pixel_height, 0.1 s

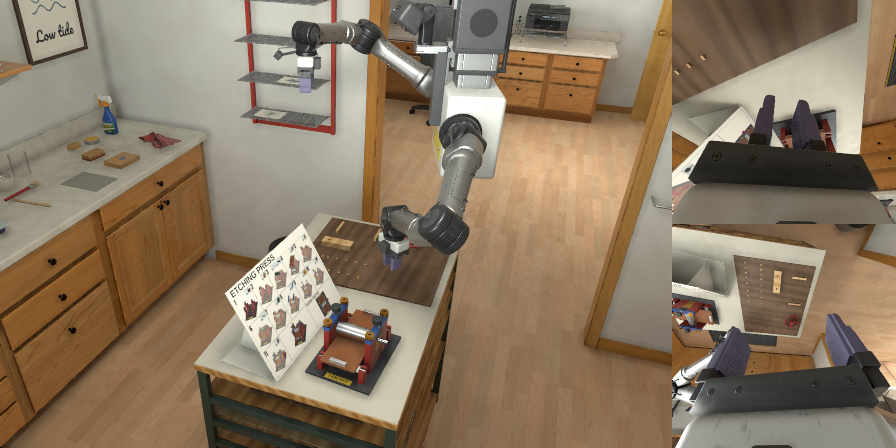R -95 571 1935, 0 100 0, 5 0 100, 94. L 193 1037 1530, 0 100 1, 59 1 -81, 24. Base. Camera 1195, 0 50 86, 100 -1 0

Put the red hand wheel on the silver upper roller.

R306084624 L394255149500503500500 B500500500
